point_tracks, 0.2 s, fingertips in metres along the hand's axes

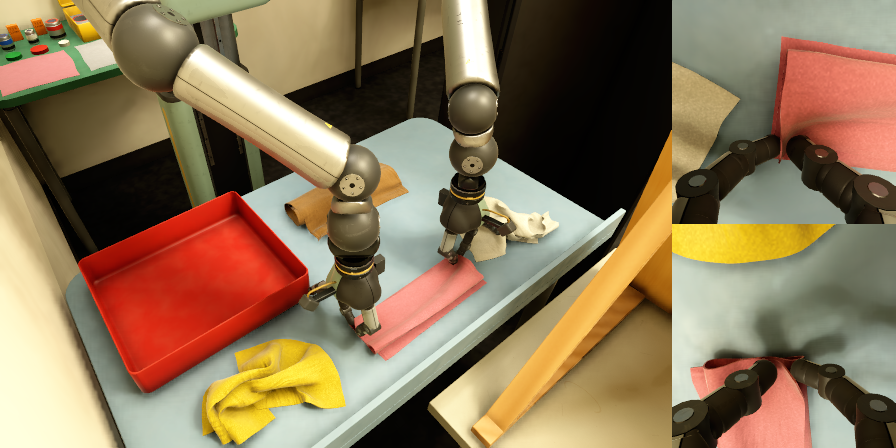R 35 172 803, 4 74 68, -59 -53 61, 9, tips 0 -14 145, 23 100 131, 0 12 146, -23 102 130. L 238 59 906, 6 75 66, -74 48 -47, 2, tips 0 11 145, 23 -102 130, 0 -9 146, -23 -98 133. Base. Camera 714, -2 -71 -70
0: (353.7, 276.3, 0.722)
1: (360.0, 327.1, 0.794)
2: (349.8, 316.4, 0.811)
3 thumb: (0.000, -0.014, 0.145)
4 index: (0.023, 0.100, 0.131)
5 middle: (0.000, 0.012, 0.146)
6 ring: (-0.023, 0.102, 0.130)
10: (463.6, 205.7, 0.826)
11: (452.6, 255.8, 0.901)
12: (459.5, 250.1, 0.911)
13 thumb: (0.000, 0.011, 0.145)
14 index: (0.023, -0.102, 0.130)
15 middle: (0.000, -0.009, 0.146)
16 ring: (-0.023, -0.098, 0.133)
base: (0.000, 0.000, 0.000)

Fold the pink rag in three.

0: (348.7, 273.1, 0.728)
1: (355.4, 323.9, 0.800)
2: (344.6, 312.3, 0.819)
3 thumb: (0.000, -0.015, 0.145)
4 index: (0.023, 0.102, 0.130)
5 middle: (0.000, 0.013, 0.146)
6 ring: (-0.023, 0.103, 0.129)
10: (467.1, 202.6, 0.832)
11: (454.2, 253.9, 0.904)
12: (464.3, 245.7, 0.919)
13 thumb: (0.000, 0.017, 0.145)
14 index: (0.023, -0.103, 0.129)
15 middle: (0.000, -0.014, 0.146)
16 ring: (-0.023, -0.102, 0.129)
